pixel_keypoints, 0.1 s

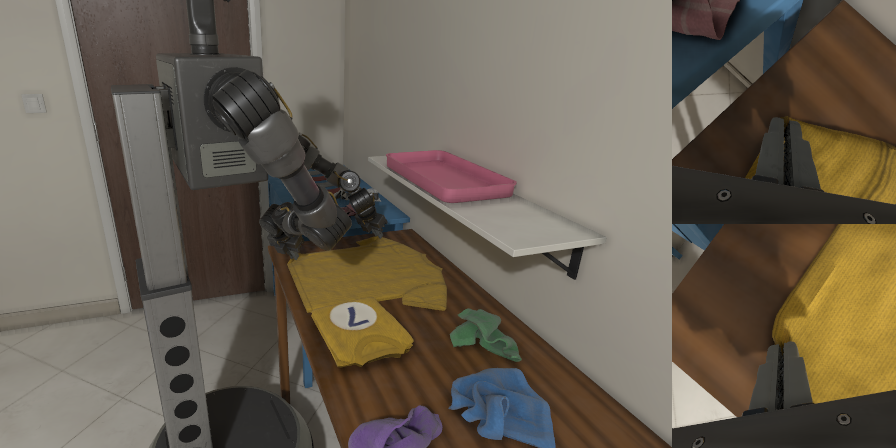R -146 111 1521, 22 60 77, 90 18 -40, 3. L 167 41 1697, 38 59 71, 75 26 -61, 4. Base. Camera 699, 1 -93 -38

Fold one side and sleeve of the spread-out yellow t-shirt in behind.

R447515499454544500461547497 L532483498545513495538510499 B500500500
